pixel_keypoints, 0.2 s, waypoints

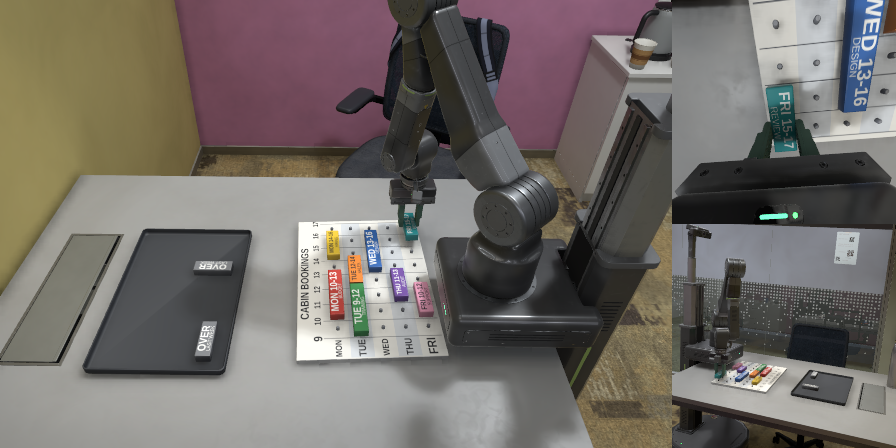R 192 -7 1385, -1 77 64, -100 2 -3, 31. Base. Camera 932, 1 -77 -64

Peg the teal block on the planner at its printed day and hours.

R575440504578495503563496504 B500500500
